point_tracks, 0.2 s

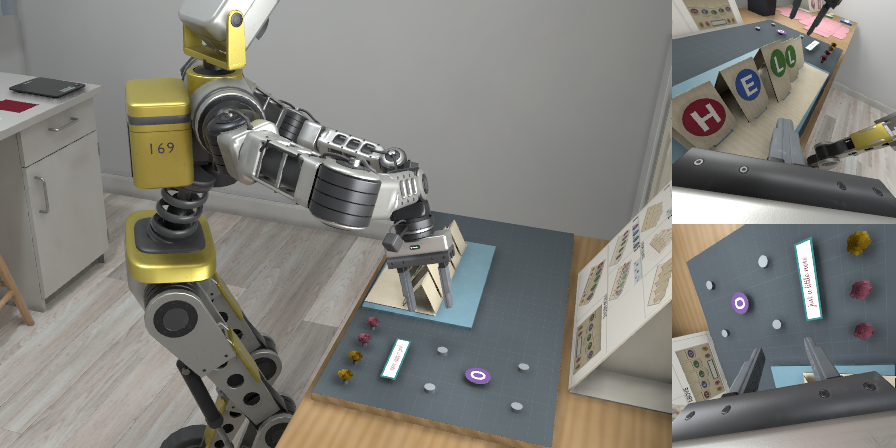R 165 137 1373, 21 96 16, -92 14 37, 56. L 146 31 1690, 5 81 -58, -100 0 -8, 0. Base. Camera 817, 3 -90 -44
0: (415.8, 235.3, 1.353)
1: (449.9, 298.9, 1.359)
2: (408.3, 303.2, 1.387)
10: (397.0, 193.5, 1.760)
11: (397.8, 237.4, 1.689)
12: (407.0, 237.3, 1.691)
base: (0.000, 0.000, 0.000)

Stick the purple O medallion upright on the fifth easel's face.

0: (441.6, 252.4, 1.307)
1: (469.7, 318.8, 1.327)
2: (425.7, 318.4, 1.351)
10: (396.9, 193.8, 1.760)
11: (397.8, 237.7, 1.689)
12: (406.9, 237.7, 1.691)
